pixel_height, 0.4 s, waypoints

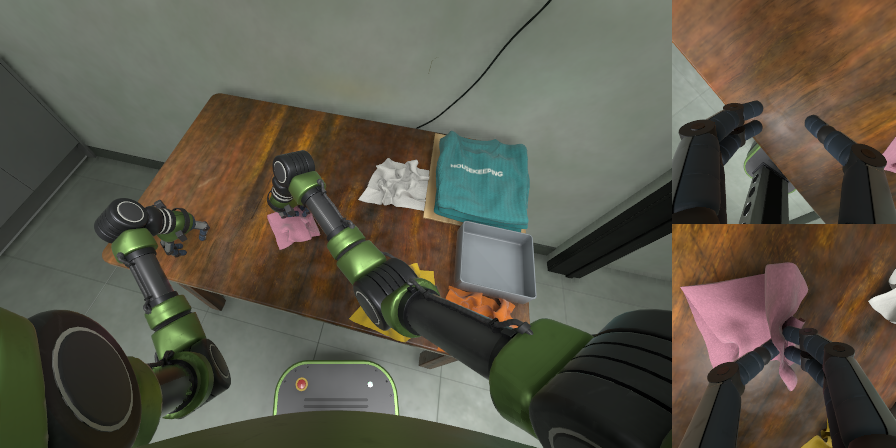R -105 774 485, 24 94 25, 89 -31 34, 0, tips 0 -9 146, 12 7 148, -12 7 147. L -402 767 378, -9 99 8, 80 2 60, 44, tips 0 31 146, 12 -30 147, -12 -30 147. Base. Head 0 60. Camera 859, 0 87 50, 100 0 0

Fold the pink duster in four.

R287220058510494492500t500514494i500487495m500490496 L190242092500500500501t500499500i500500500m500500500 B500500500 E501500
